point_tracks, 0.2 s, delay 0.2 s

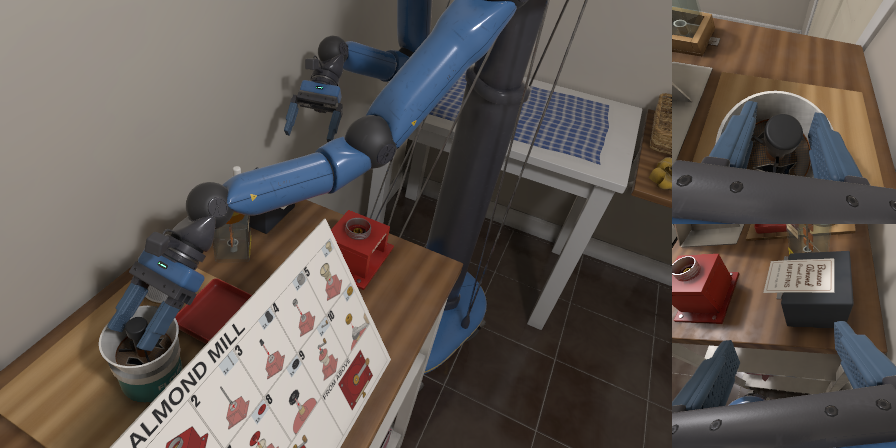R -64 -216 1209, -25 94 -22, -96 -22 16, 94. L -305 163 766, -47 86 -20, -85 -38 36, 52. Base. Camera 1628, 6 -75 -66
0: (321.2, 87.5, 1.236)
1: (331.1, 136.7, 1.200)
2: (285.4, 127.4, 1.218)
10: (174.8, 261.4, 0.790)
11: (115.6, 320.3, 0.779)
12: (149.5, 342.3, 0.753)
base: (0.000, 0.000, 0.000)

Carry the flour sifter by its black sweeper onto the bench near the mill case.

0: (321.3, 87.4, 1.236)
1: (331.2, 136.6, 1.200)
2: (285.4, 127.3, 1.218)
10: (174.9, 261.5, 0.790)
11: (126.5, 327.4, 0.770)
12: (138.3, 335.1, 0.762)
